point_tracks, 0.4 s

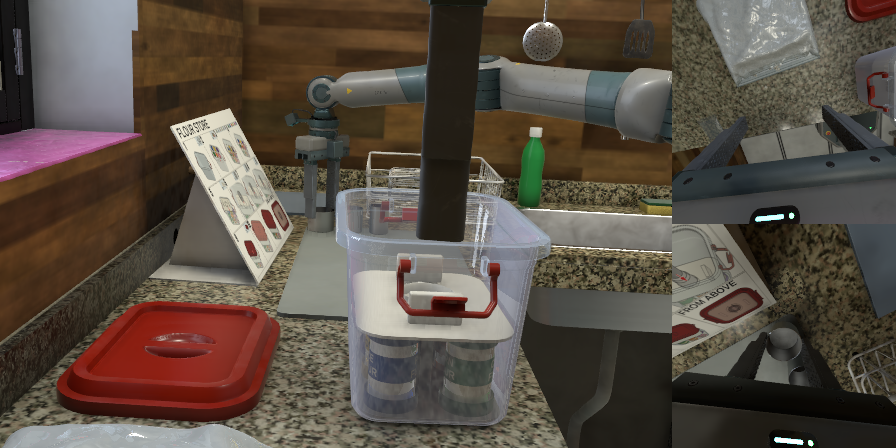R -34 -30 1618, -4 97 23, 65 -15 75, 57. L 66 -19 452, -4 97 23, 14 -22 96, 128. Base. Camera 392, 4 -97 -23
0: (321.7, 155.5, 1.590)
1: (308.1, 211.7, 1.589)
2: (331.1, 206.9, 1.647)
10: (456.0, -9.4, 0.425)
11: (441.2, 174.3, 0.524)
12: (440.3, 218.6, 0.381)
base: (0.000, 0.000, 0.000)

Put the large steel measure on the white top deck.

0: (323.7, 124.4, 1.564)
1: (311.4, 181.3, 1.566)
2: (331.7, 178.0, 1.617)
10: (456.1, -9.6, 0.425)
11: (441.4, 174.2, 0.524)
12: (440.5, 218.6, 0.381)
